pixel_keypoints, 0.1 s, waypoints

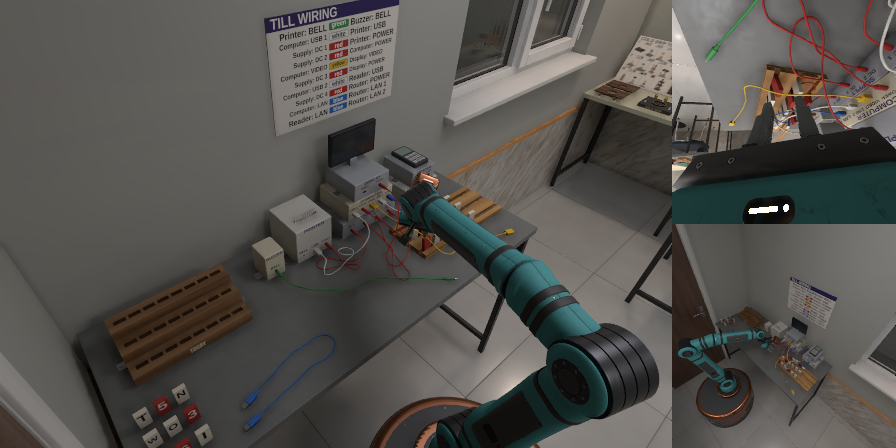R 253 21 1291, 16 35 92, -93 -26 26, 30. Camera 1807, 0 -77 -64

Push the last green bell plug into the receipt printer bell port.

R589495495601524487586514495
